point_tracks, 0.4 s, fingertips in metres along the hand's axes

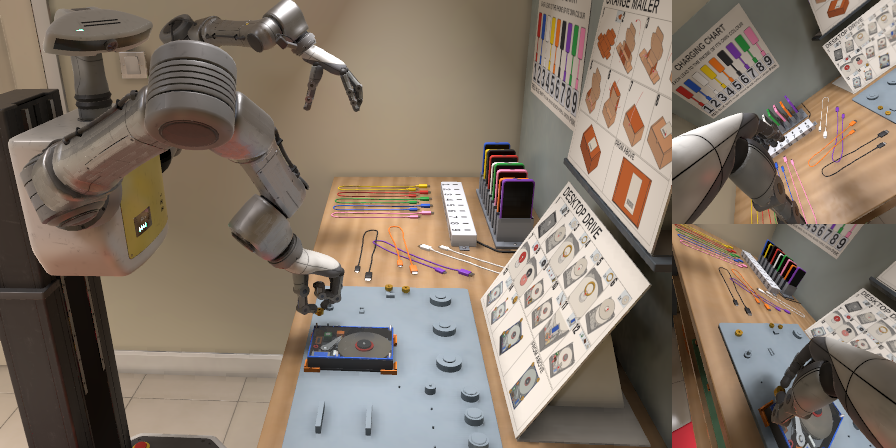R -31 159 1177, 5 91 40, 87 -24 43, 0, tips 18 39 123, 19 63 124, 7 47 71, -11 45 62. L -11 -292 1565, 3 93 38, -100 -1 9, 104, tips 9 10 133, 25 -112 135, 6 -113 135, -11 -113 131. Base. Camera 662, -2 -92 -38
0: (314.0, 250.5, 1.129)
1: (313.4, 310.1, 1.173)
2: (323.0, 306.9, 1.181)
3 thumb: (0.018, 0.039, 0.123)
4 index: (0.019, 0.063, 0.124)
5 middle: (0.007, 0.047, 0.071)
6 ring: (-0.011, 0.045, 0.062)
10: (328.9, 54.9, 1.520)
11: (305.6, 105.0, 1.571)
12: (355.5, 104.5, 1.559)
13 thumb: (0.009, 0.010, 0.133)
14 index: (0.025, -0.112, 0.135)
15 middle: (0.006, -0.113, 0.135)
16 ring: (-0.011, -0.113, 0.131)
base: (0.000, 0.000, 0.000)

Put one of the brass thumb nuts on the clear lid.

0: (311.6, 255.8, 1.120)
1: (310.7, 315.8, 1.163)
2: (320.3, 312.6, 1.172)
3 thumb: (0.018, 0.045, 0.121)
4 index: (0.019, 0.057, 0.121)
5 middle: (0.007, 0.048, 0.068)
6 ring: (-0.012, 0.046, 0.060)
10: (329.4, 55.2, 1.521)
11: (306.1, 105.2, 1.572)
12: (355.9, 104.7, 1.561)
